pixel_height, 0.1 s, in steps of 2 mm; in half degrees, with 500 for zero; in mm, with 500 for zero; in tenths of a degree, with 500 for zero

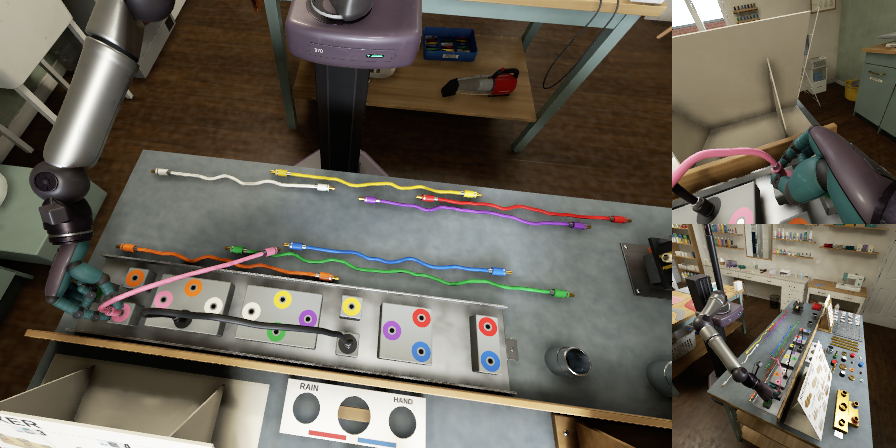R -410 574 90, 56 69 -46, -63 0 -77, 3, tips 18 34 124, 16 57 125, 6 46 63, -10 43 55, -22 42 50. Base. Camera 1506, 1 91 42, 100 -1 0

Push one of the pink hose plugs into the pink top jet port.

R111308462501500500497t504535482i507469483m500500500r500500500l500500500 B500500500
